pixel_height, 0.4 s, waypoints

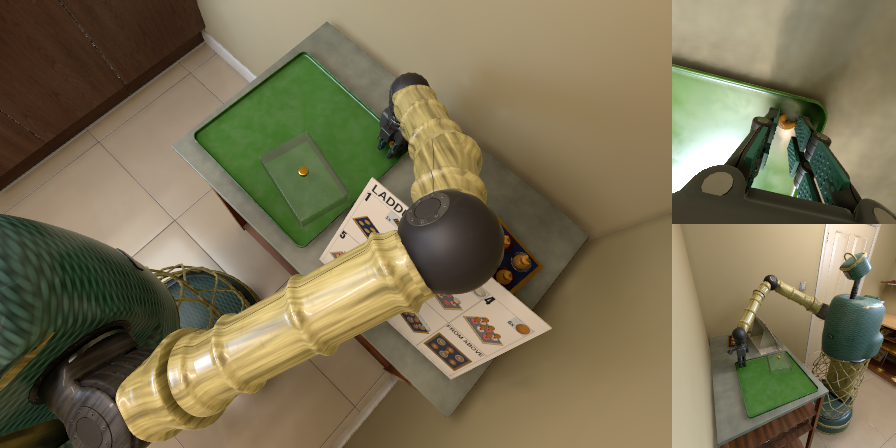R 188 907 493, 1 100 1, 66 0 -75, 23. Base. Camera 930, 4 96 28, 100 -4 0

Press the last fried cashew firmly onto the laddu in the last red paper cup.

R390143028500500500492 B500500500
